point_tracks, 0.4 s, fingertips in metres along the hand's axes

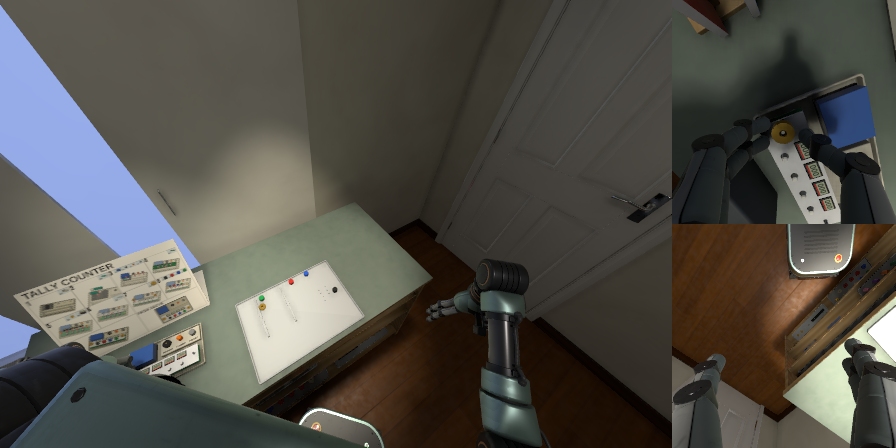R 346 275 640, 0 70 72, -97 -17 16, 126, tips 0 -75 146, 12 74 147, -12 74 147. L -641 485 685, 0 70 72, -4 -72 70, 31, tips 0 25 145, 12 -23 146, -12 -23 146. Base. Head 14 46. Camera 1664, 0 -69 -72
0: (475.2, 300.3, 0.553)
1: (483.9, 325.3, 0.628)
2: (429.7, 313.1, 0.652)
3 thumb: (0.000, -0.075, 0.146)
4 index: (0.012, 0.074, 0.147)
5 middle: (-0.012, 0.074, 0.147)
10: (94.8, 373.2, 0.598)
11: (130.1, 371.8, 0.702)
12: (119.9, 391.9, 0.667)
13 thumb: (0.000, 0.025, 0.145)
14 index: (0.012, -0.023, 0.146)
15 middle: (-0.012, -0.023, 0.146)
base: (0.000, 0.000, 0.000)
head: (0.237, 0.801)

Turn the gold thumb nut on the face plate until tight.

0: (475.3, 300.4, 0.553)
1: (483.9, 325.4, 0.628)
2: (429.7, 313.1, 0.651)
10: (95.2, 373.2, 0.600)
11: (127.9, 374.6, 0.699)
12: (122.8, 388.8, 0.674)
13 thumb: (0.000, 0.018, 0.145)
14 index: (0.012, -0.016, 0.146)
15 middle: (-0.012, -0.015, 0.146)
